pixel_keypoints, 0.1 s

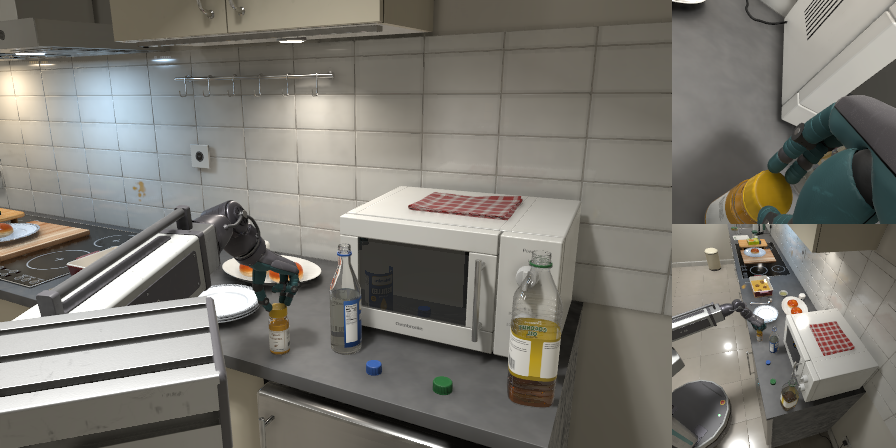R -124 163 1111, 4 96 28, 75 -21 62, 26, tips 14 27 121, 24 68 123, 6 69 121, -9 31 75, -17 31 66. Camera 565, -2 -96 -27

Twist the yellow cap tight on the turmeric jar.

R437541503433624510447620494t502507499i499496499m500499500r500499497l501500499
